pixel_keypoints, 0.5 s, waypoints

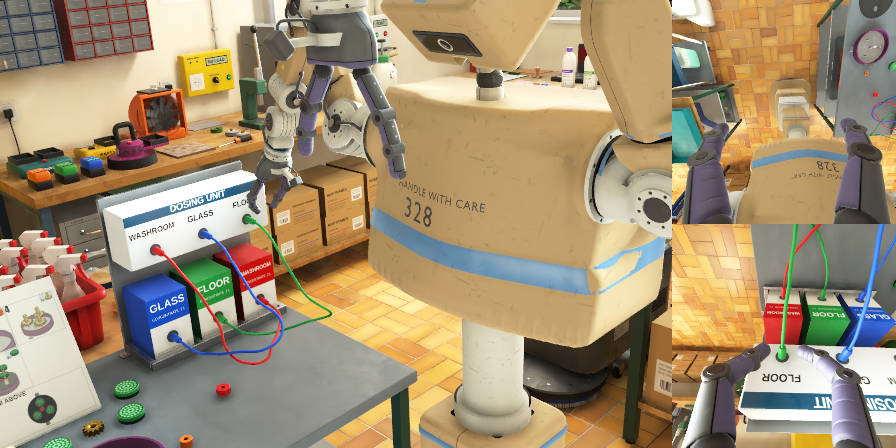R -164 -43 1667, -22 75 62, -75 28 -60, 30, tips 0 -24 146, 0 23 147. L 13 -75 764, 7 93 35, -65 -22 73, 126, tips 0 75 146, 0 -74 147. Base. Camera 1660, -7 -93 -35

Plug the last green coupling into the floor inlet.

R461438471461494474441505470t500500499i500500499 L503224501469380501558411501 B500500500
